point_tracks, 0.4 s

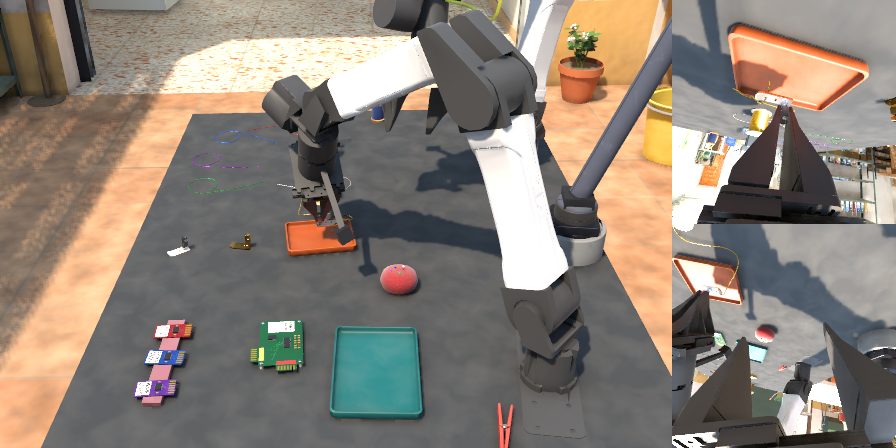R 121 -163 1229, -5 99 9, 90 1 44, 75. L -27 -13 1193, -5 41 91, -98 14 -12, 7. Camera 1455, -3 -85 -52
0: (412.4, 51.7, 1.219)
1: (382.9, 123.0, 1.209)
2: (431.9, 126.9, 1.250)
10: (320.9, 180.5, 1.084)
11: (310.1, 215.8, 1.192)
12: (326.9, 213.5, 1.195)

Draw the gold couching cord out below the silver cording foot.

0: (412.4, 51.6, 1.218)
1: (382.8, 123.0, 1.208)
2: (431.8, 126.9, 1.250)
10: (319.1, 185.7, 1.095)
11: (311.0, 221.2, 1.202)
12: (324.7, 219.1, 1.205)
